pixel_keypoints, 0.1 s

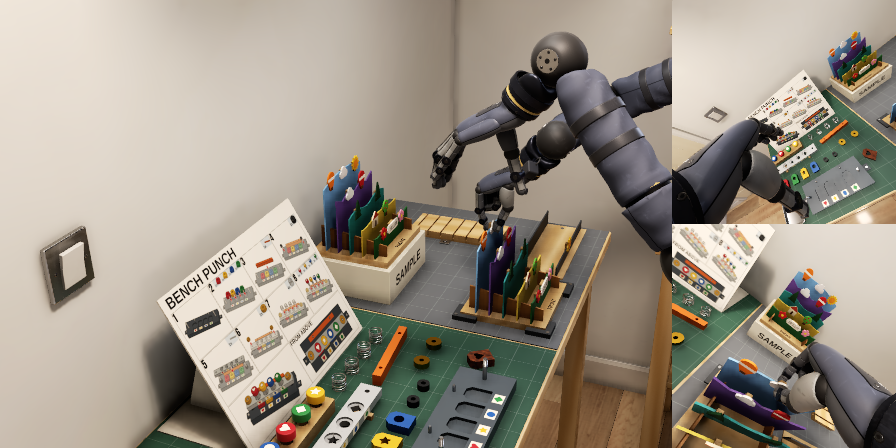R 315 2 1740, 1 90 45, -89 -20 40, 0, tips 15 38 124, 16 57 125, 7 45 63, -10 42 56, -22 42 51. L 216 -62 1274, 4 90 43, 89 16 -42, 96, tips 15 12 123, 21 -106 124, 4 -106 125, -13 -107 122, -28 -104 102. Base. Camera 929, -4 -90 -43

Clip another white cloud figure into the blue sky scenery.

R658423502t502515494i502485494m500500500r499501500l501499501 L646319500 B500500500
